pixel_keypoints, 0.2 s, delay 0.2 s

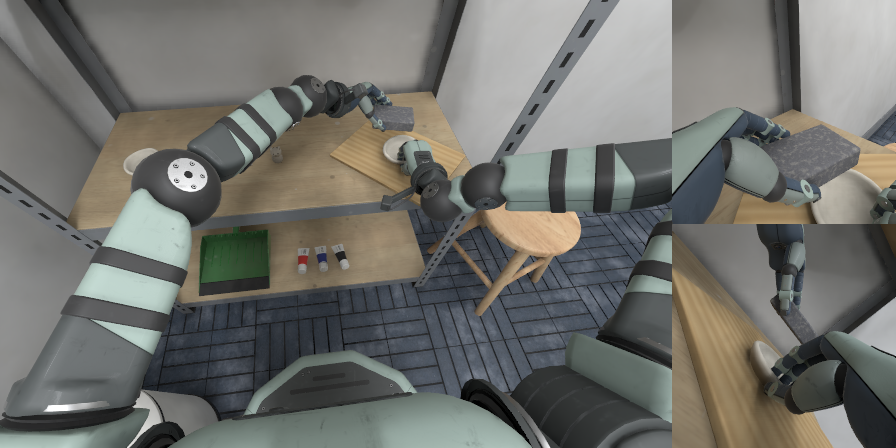R 153 -140 641, -4 -3 100, -5 -100 -3, 2, tips 13 33 104, 19 48 105, 4 48 105, -10 52 102. L 107 -245 634, 74 42 53, -22 89 -40, 56, tips 13 -5 106, 17 -76 108, 3 -72 105, -11 -73 102. Camera 480, 0 -56 -83

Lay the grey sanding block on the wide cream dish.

R584391504566414503566404504t502521490i498486494m500493496r500497499 L522294508557364509562334498t500482500i500505501m500514497r500500500
